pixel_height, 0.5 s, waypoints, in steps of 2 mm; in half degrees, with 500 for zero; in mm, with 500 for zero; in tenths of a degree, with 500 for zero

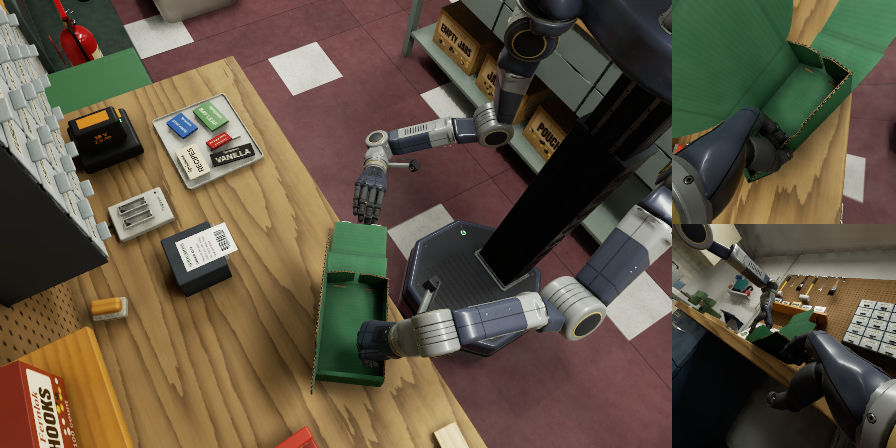R 139 1039 569, -17 47 -87, -10 -88 -46, 60, tips 15 9 124, 21 84 125, 4 84 125, -13 85 122, -27 87 109. L 144 972 236, 23 97 -8, 92 -25 -31, 0, tips 15 -40 124, 19 -54 126, 4 -52 125, -13 -46 120, -27 -51 109. Base. Camera 1899, 4 88 47, 100 -5 0

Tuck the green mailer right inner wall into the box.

R369235429503500500501t500499500i500501500m500500500r500499500l500500500 L383346462500500499500t499473487i500518493m500501500r501505497l500500500 B500500500
